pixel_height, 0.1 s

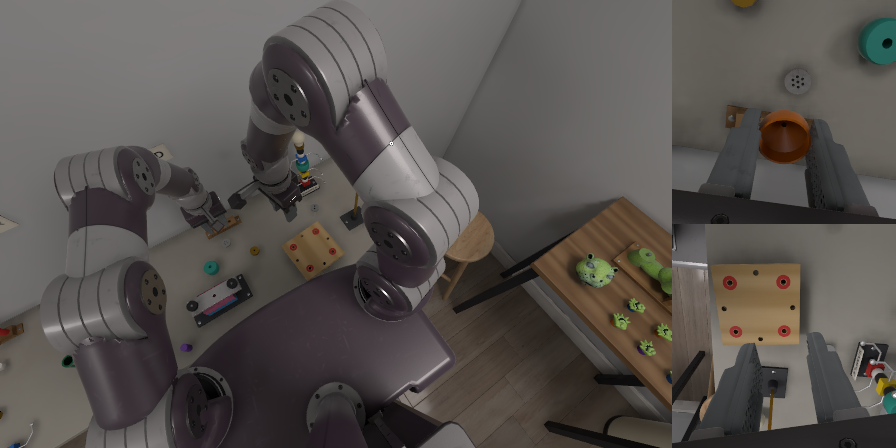R -123 626 345, 0 100 0, -74 0 67, 35. L -349 780 379, 0 100 2, -84 1 -54, 35. Base. Camera 888, 0 90 44, 100 0 0

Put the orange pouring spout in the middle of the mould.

R284209262500500500500 L212239121499500500490 B500500500
